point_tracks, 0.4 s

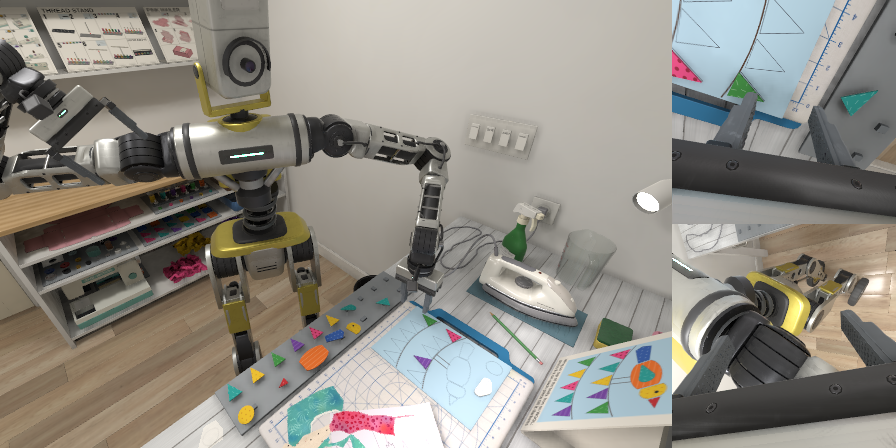R -427 -134 634, 51 56 65, -53 80 -27, 110. L 216 216 883, 2 84 54, -78 -33 54, 54. Base. Camera 1489, -2 -84 -54
0: (52.4, 106.7, 0.557)
1: (141.3, 131.1, 0.652)
2: (94.3, 180.4, 0.617)
10: (419.2, 268.2, 0.818)
11: (401.9, 295.6, 0.903)
12: (426.5, 308.0, 0.863)
base: (0.000, 0.000, 0.000)

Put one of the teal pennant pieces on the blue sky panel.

0: (52.2, 106.7, 0.556)
1: (141.2, 131.1, 0.652)
2: (94.1, 180.4, 0.617)
10: (393.8, 260.6, 0.847)
11: (377.1, 292.9, 0.915)
12: (403.5, 293.7, 0.910)
